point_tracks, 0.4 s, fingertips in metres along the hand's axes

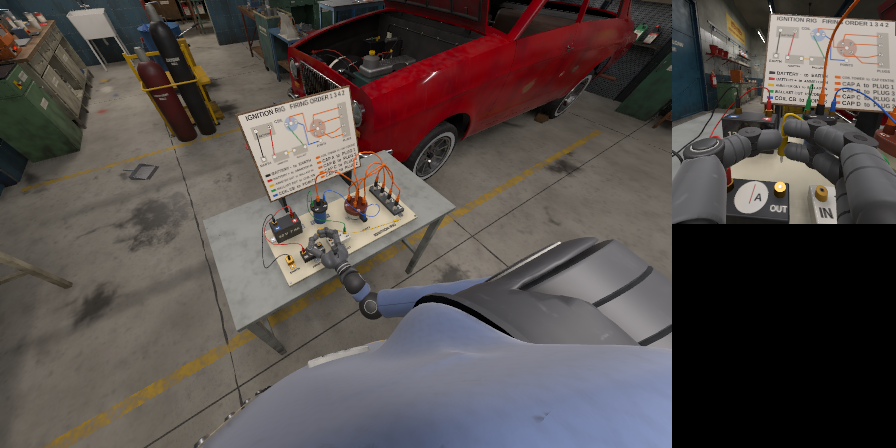R -77 41 942, -55 -66 52, 84 -44 33, 1, tips 0 -14 159, 15 8 160, -15 11 161. Base. Camera 1722, 0 -61 -79
0: (332.1, 253.6, 0.880)
1: (314.5, 234.0, 0.938)
2: (318.8, 231.7, 0.945)
3 thumb: (0.000, -0.014, 0.159)
4 index: (0.015, 0.008, 0.160)
5 middle: (-0.015, 0.011, 0.161)
base: (0.000, 0.000, 0.000)

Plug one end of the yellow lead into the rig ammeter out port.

0: (325.6, 262.3, 0.849)
1: (307.9, 241.4, 0.908)
2: (312.2, 239.1, 0.915)
3 thumb: (0.000, 0.003, 0.148)
4 index: (0.015, -0.005, 0.152)
5 middle: (-0.015, -0.004, 0.152)
